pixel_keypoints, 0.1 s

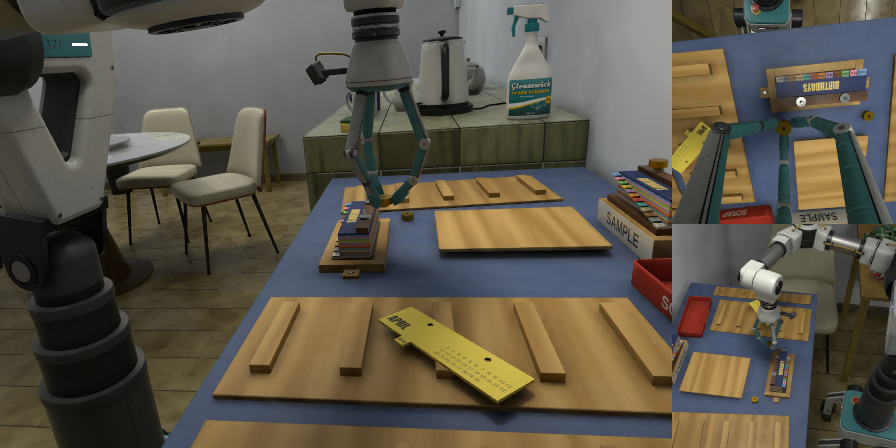R 67 -38 661, 8 94 32, 69 -29 66, 18, tips 0 -16 199, 14 8 199, -12 7 199. Camera 1084, -8 -94 -32

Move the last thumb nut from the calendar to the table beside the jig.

R562343454560483464572477447t500511496i488491495m511491495
